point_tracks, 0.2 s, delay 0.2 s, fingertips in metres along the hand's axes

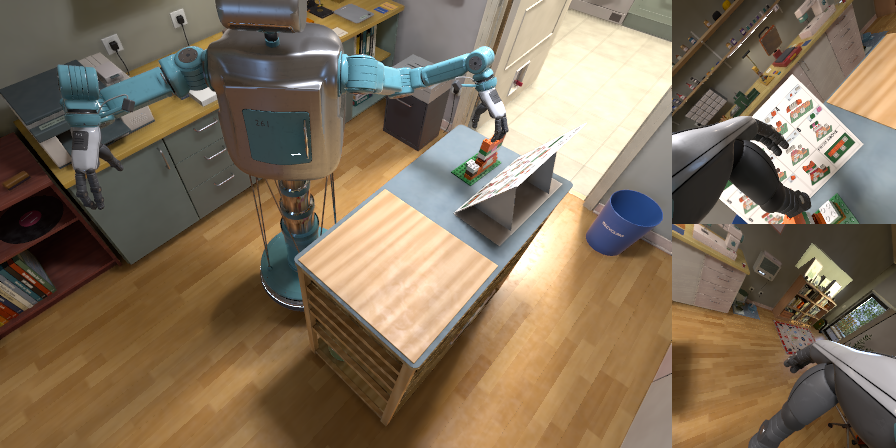R -523 -90 899, 1 60 80, -8 80 -60, 96, tips 15 -12 123, 21 106 124, 4 106 125. L 488 -304 1279, 1 60 80, -61 -63 48, 67, tips 15 -6 124, 24 -88 125, 7 -87 125. Base. Camera 1099, -1 -61 -80
0: (79.9, 144.1, 0.803)
1: (118.0, 166.2, 0.933)
2: (96.3, 203.3, 0.864)
3 thumb: (0.015, -0.012, 0.123)
4 index: (0.021, 0.106, 0.124)
5 middle: (0.004, 0.106, 0.125)
10: (496.0, 98.8, 1.183)
11: (473.8, 123.5, 1.300)
12: (495.0, 137.1, 1.258)
13 thumb: (0.015, -0.006, 0.124)
14 index: (0.024, -0.088, 0.125)
15 middle: (0.007, -0.087, 0.125)
base: (0.000, 0.000, 0.000)

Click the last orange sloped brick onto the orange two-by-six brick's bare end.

done
